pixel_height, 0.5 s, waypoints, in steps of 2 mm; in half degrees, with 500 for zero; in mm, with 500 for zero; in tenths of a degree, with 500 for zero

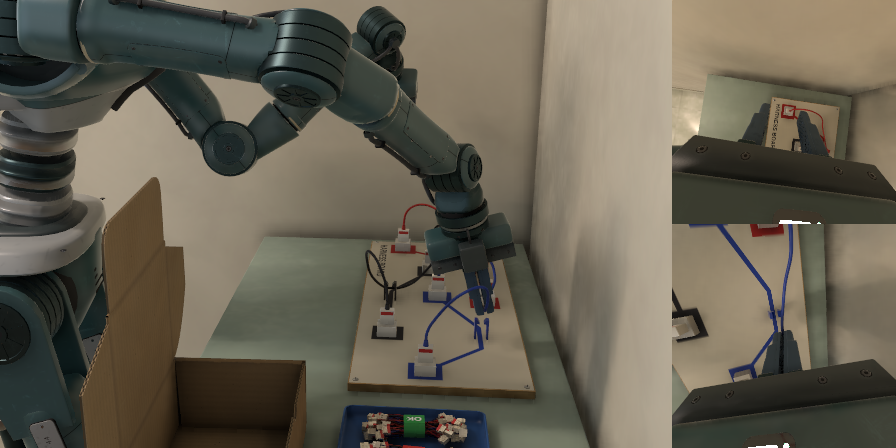R 202 476 1101, 26 96 12, 97 -26 -3, 3. L 86 315 1495, 7 87 49, 99 1 -16, 39. Base. Camera 1335, 0 31 95, 100 0 0

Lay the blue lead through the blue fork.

R482310423500490499498 L384129510
